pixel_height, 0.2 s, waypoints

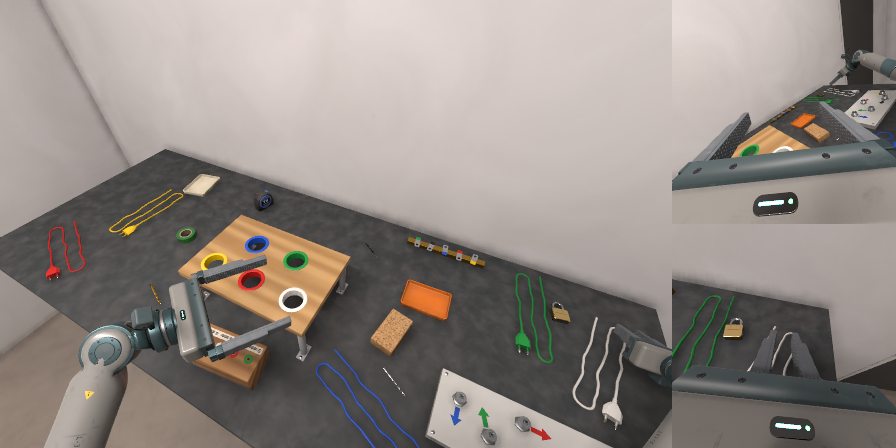R 709 688 349, 33 59 74, 91 0 -41, 27. L -123 484 333, 89 7 46, 44 17 -88, 128. Base. Head -3 43. Camera 760, 0 68 73, 100 0 0

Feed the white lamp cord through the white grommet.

R614335026501500499494 L271289275500500500500 B500500499 E499500
